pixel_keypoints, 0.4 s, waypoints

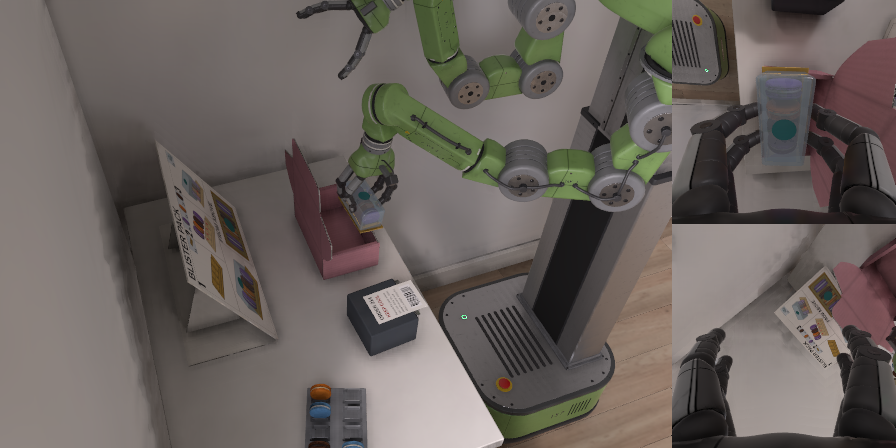R -23 -377 1381, -80 51 31, 57 81 15, 126, tips 18 -74 147, 18 74 147, -18 74 147, -18 -74 147. L 59 -55 1445, -15 69 71, -90 20 -38, 47, tips 18 32 146, 18 -31 146, -18 -31 146, -18 32 146. Base. Camera 1192, 0 -69 -72

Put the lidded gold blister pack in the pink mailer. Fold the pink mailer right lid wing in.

R535178500468185500508274500t500500500i500500500m500500500r500500500 L502405549492468553513461543t500484496i500523494m500524493r500476493 B500500500
